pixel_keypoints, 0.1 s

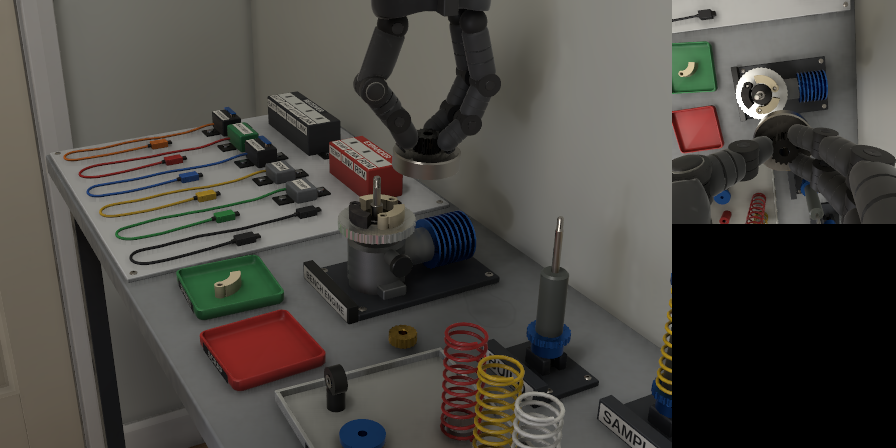R 89 -94 934, 2 89 45, 96 -14 24, 13, tips 0 -21 176, 15 13 177, -15 16 178. Camera 529, -1 -90 -45

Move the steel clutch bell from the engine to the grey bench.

R641209479624396482644392479t500517493i500488495m500483493
